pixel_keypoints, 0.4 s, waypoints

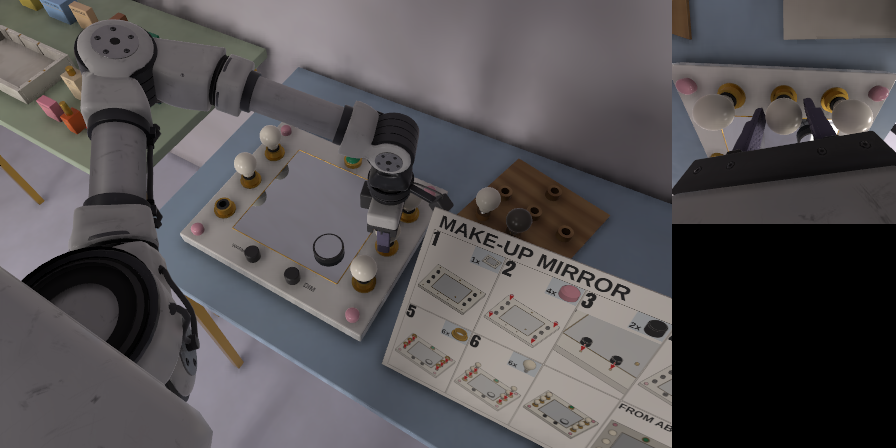R 91 13 827, 6 55 83, -28 81 -52, 54. Base. Camera 787, -6 -55 -83

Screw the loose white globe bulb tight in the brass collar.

R553449499545484503557539497 B500500500
